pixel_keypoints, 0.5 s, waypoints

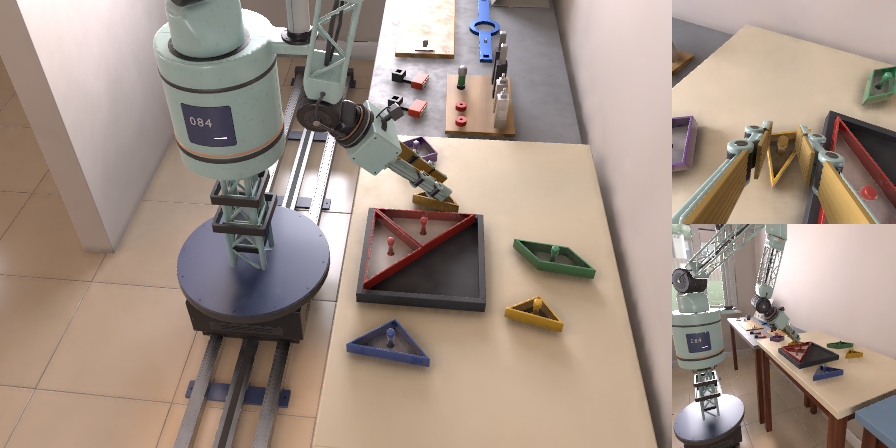R 221 -88 1460, 74 43 52, 10 69 -72, 36. Camera 1015, -4 -72 -69

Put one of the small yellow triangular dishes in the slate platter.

R561399500599434491600443509
